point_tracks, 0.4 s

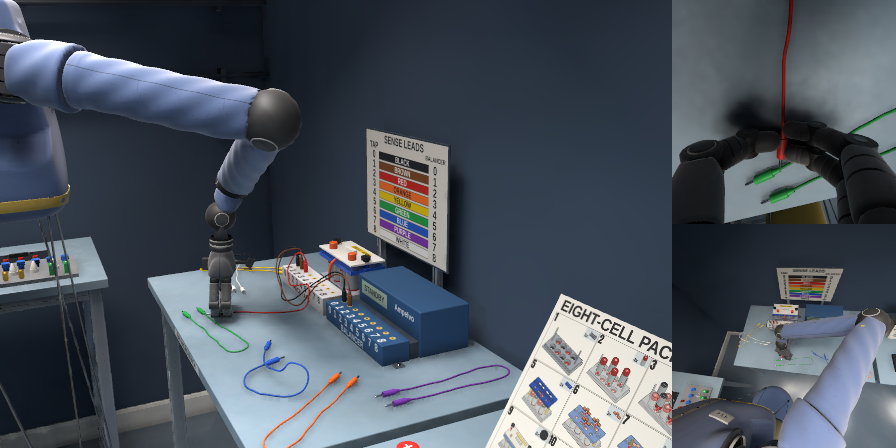R -296 236 1843, -2 97 25, 4 25 -97, 3, tips 0 -16 159, 15 8 160, -15 11 160. Base. Camera 690, -2 -97 -25
0: (221.1, 269.3, 1.813)
1: (222.7, 311.2, 1.854)
2: (221.7, 314.4, 1.832)
3: (0.000, -0.016, 0.159)
4: (0.015, 0.008, 0.160)
5: (-0.015, 0.011, 0.160)
base: (0.000, 0.000, 0.000)

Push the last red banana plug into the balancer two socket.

0: (221.3, 258.9, 1.803)
1: (223.2, 301.5, 1.843)
2: (221.4, 304.3, 1.823)
3: (0.000, -0.010, 0.156)
4: (0.015, 0.004, 0.158)
5: (-0.015, 0.006, 0.158)
